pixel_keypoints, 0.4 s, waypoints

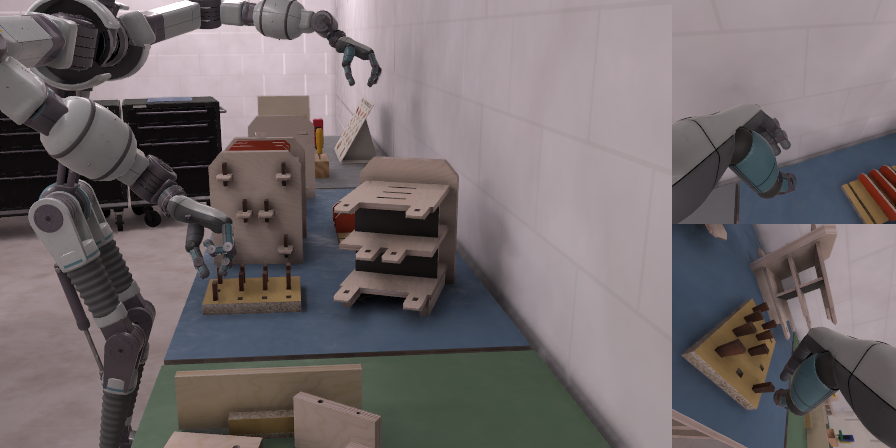R -258 94 1454, 14 92 -37, 99 -16 -2, 6, tips 22 39 153, 23 77 155, 9 54 93. L 86 -487 2334, 4 97 -22, -100 3 -5, 42, tips 21 -27 153, 34 -89 154, 9 -89 154. Base. Camera 565, -1 -96 -26

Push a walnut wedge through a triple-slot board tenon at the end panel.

R374509506373588506383586506t500500500i500500500m500500500 L522236500514285500535284500t500500500i500500500m500500501 B500500500
